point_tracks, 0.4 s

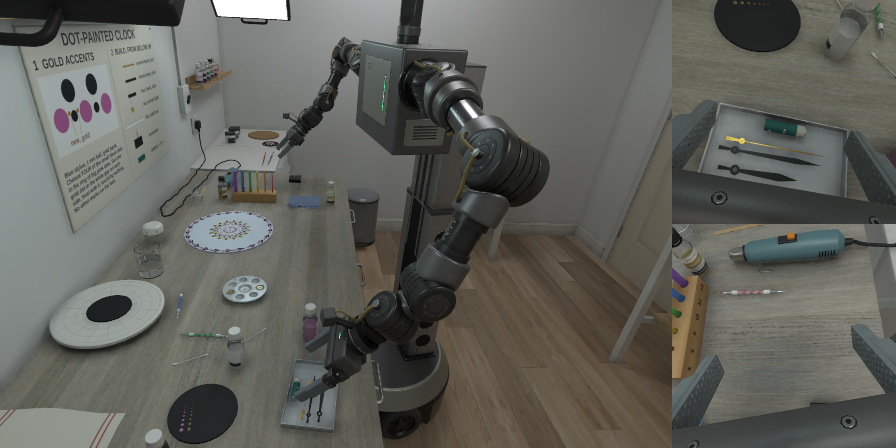R -250 -324 1756, -71 68 20, -20 -46 87, 110. L -55 282 766, -74 57 36, 8 -45 89, 110. Base. Camera 1436, 5 -89 -46
0: (297.3, 130.7, 1.732)
1: (279.9, 154.8, 1.700)
2: (277.8, 146.0, 1.812)
10: (353.2, 339.4, 0.723)
11: (311.2, 343.7, 0.824)
12: (301.2, 396.2, 0.709)
base: (0.000, 0.000, 0.000)

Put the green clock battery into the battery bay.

0: (315.0, 141.9, 1.794)
1: (295.9, 164.0, 1.771)
2: (296.9, 155.0, 1.886)
10: (353.1, 339.6, 0.723)
11: (311.1, 343.9, 0.824)
12: (301.2, 396.4, 0.708)
